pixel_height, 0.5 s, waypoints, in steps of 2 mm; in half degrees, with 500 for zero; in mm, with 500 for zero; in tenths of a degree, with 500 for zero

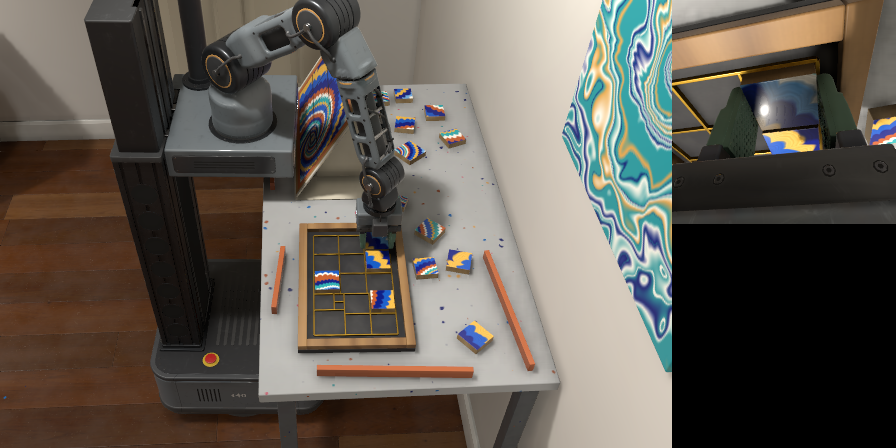R 105 1155 1085, 0 100 1, 100 0 3, 51. Base. Camera 2007, 1 71 70, 100 -1 0

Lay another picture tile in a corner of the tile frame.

R376238425500500500515 B500500500
